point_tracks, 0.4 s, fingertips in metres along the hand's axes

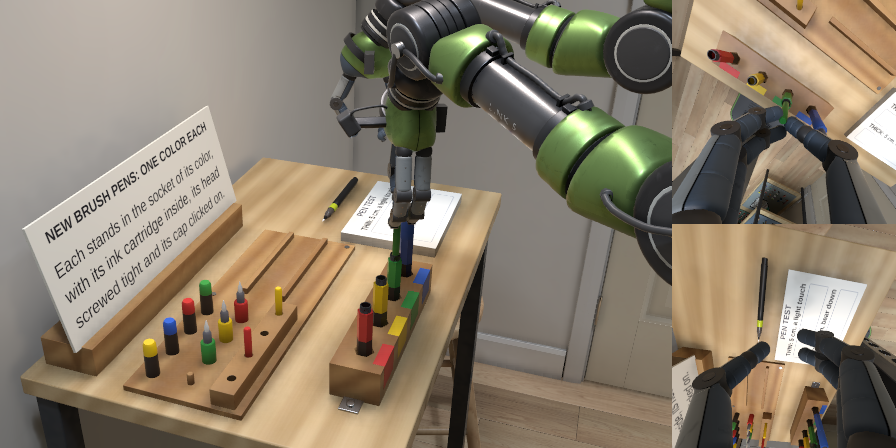R 51 -152 1231, -1 88 47, 100 5 -7, 30, tips 0 -24 145, 12 23 147, -12 23 146. L 80 -14 936, -4 92 40, -15 -40 90, 0, tips 0 9 145, 12 -10 147, -12 -4 145. Base. Camera 585, 1 -88 -47
0: (369.5, 52.7, 1.175)
1: (351.5, 126.8, 1.233)
2: (383.0, 128.0, 1.229)
3 thumb: (0.000, -0.024, 0.145)
4 index: (0.012, 0.023, 0.147)
5 middle: (-0.012, 0.023, 0.146)
10: (409.0, 114.4, 0.888)
11: (399.5, 207.9, 0.945)
12: (403.2, 214.3, 0.927)
13 thumb: (0.000, 0.009, 0.145)
14 index: (0.012, -0.010, 0.147)
15 middle: (-0.012, -0.004, 0.145)
base: (0.000, 0.000, 0.000)

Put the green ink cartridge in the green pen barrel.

0: (369.5, 52.7, 1.175)
1: (351.5, 126.8, 1.233)
2: (383.2, 128.0, 1.229)
10: (407.9, 136.5, 0.900)
11: (398.5, 227.3, 0.957)
12: (402.2, 234.1, 0.939)
13 thumb: (0.000, 0.005, 0.144)
14 index: (0.012, -0.004, 0.145)
15 middle: (-0.012, -0.003, 0.144)
